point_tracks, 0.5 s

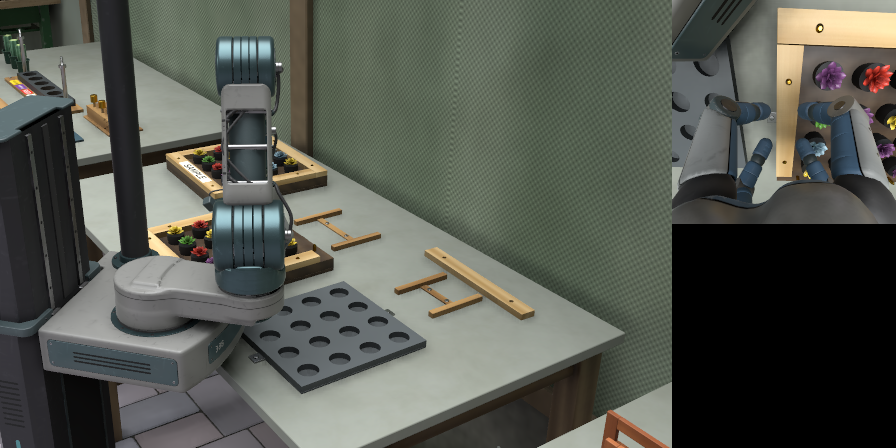R -162 60 1804, -1 90 43, 16 -42 89, 55, tips 0 -37 157, 38 0 157, 0 37 157, -37 0 157. Base. Camera 894, 1 -91 -42
0: (252.6, 198.1, 1.752)
1: (249.7, 261.4, 1.770)
2: (258.7, 244.4, 1.838)
3: (0.000, -0.037, 0.157)
4: (0.038, 0.000, 0.157)
5: (0.000, 0.037, 0.157)
6: (-0.037, 0.000, 0.157)
base: (0.000, 0.000, 0.000)

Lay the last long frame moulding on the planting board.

0: (310.5, 189.9, 1.749)
1: (313.6, 253.9, 1.764)
2: (307.6, 236.6, 1.835)
3: (0.000, -0.039, 0.158)
4: (0.040, 0.000, 0.158)
5: (0.000, 0.039, 0.158)
6: (-0.039, 0.000, 0.158)
base: (0.000, 0.000, 0.001)
